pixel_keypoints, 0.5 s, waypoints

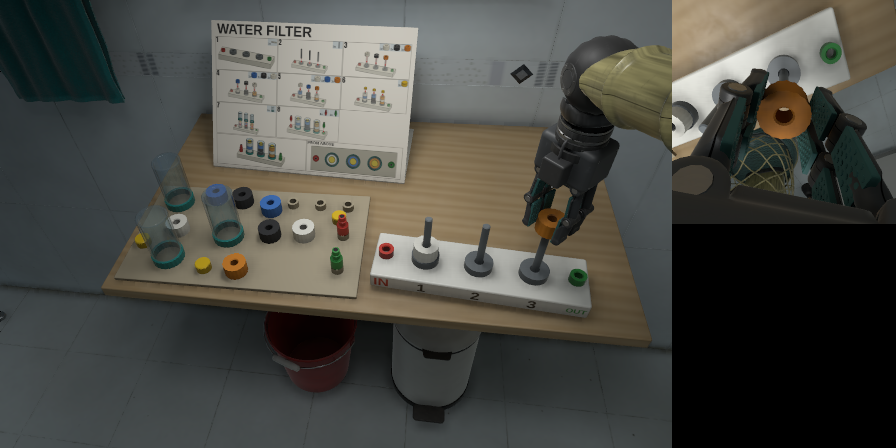R 316 -8 760, 5 70 71, 60 55 -58, 38. Base. Camera 722, -6 -70 -72

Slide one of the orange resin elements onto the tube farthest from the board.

R729425539694500533723530538 B500500500
